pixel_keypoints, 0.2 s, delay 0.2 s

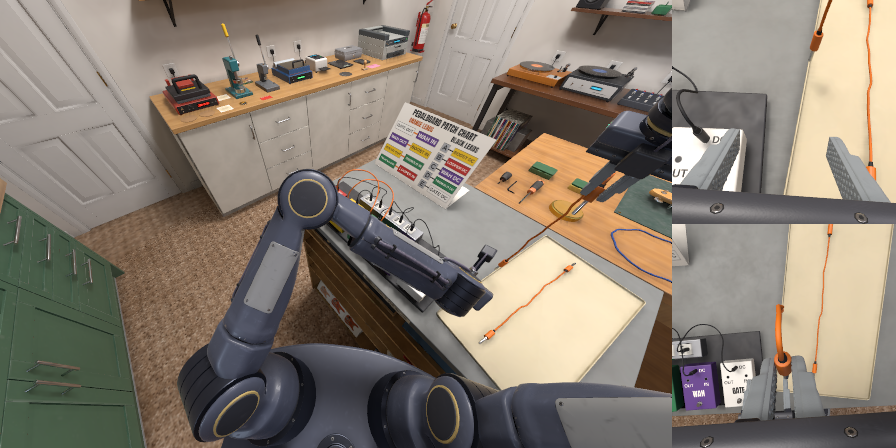R 457 -58 390, 19 51 84, 65 58 -50, 13. L 343 148 592, 55 12 83, 62 61 -50, 75. Base. Camera 688, 0 -64 -77

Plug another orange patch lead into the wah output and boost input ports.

R811363480732452471746461487 L636598547655609539623571537 B500500500
